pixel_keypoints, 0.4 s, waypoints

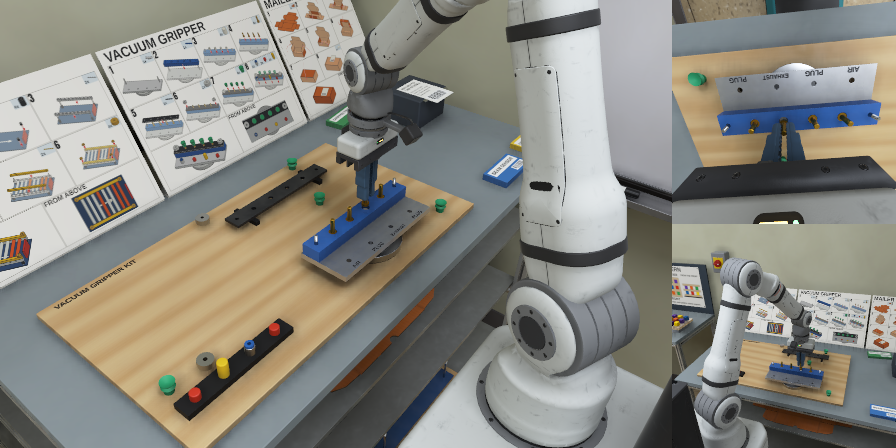R 52 -59 1043, -1 80 60, -63 46 -62, 7. Base. Camera 680, 1 -80 -60

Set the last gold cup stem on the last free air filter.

R531364504532450503525457507 B500500500
